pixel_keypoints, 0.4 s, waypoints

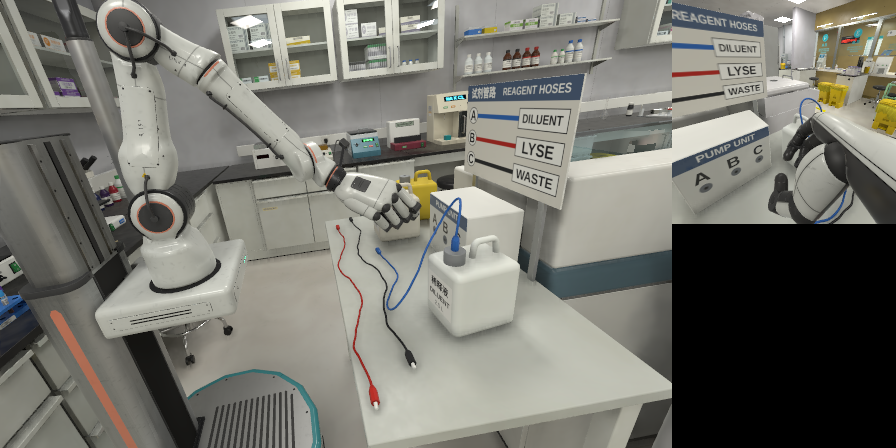R 175 -13 789, 60 57 56, 64 9 -77, 13, tips 25 42 154, 25 91 156, 9 62 105, -14 57 94, -31 56 84. Base. Camera 495, -11 -92 -38

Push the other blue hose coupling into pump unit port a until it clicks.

R546458579551498587560499607t500500500i500500500m500500500r500500500l500500500 B500500500
